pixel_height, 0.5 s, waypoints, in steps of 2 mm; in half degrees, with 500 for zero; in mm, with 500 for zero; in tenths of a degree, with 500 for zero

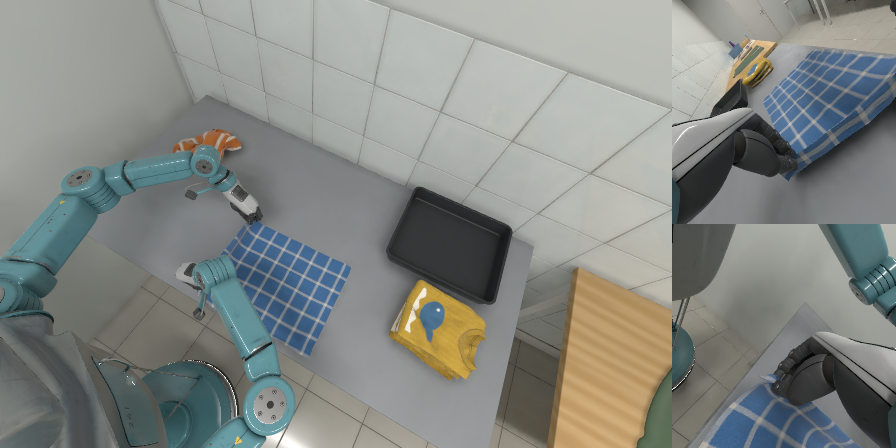R -310 847 251, 1 100 -1, -90 1 45, 0, tips 16 41 122, 21 55 124, 4 56 124. L -206 840 460, 0 100 0, -89 0 45, 0, tips 15 -38 126, 20 -53 126, 4 -52 126. Base. Camera 1692, 6 88 47, 100 -7 0

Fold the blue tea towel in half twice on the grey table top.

R200284426501500501500t502511496i499493497m500497499 L249218428500500500500t502479492i499513495m500507496 B500500500
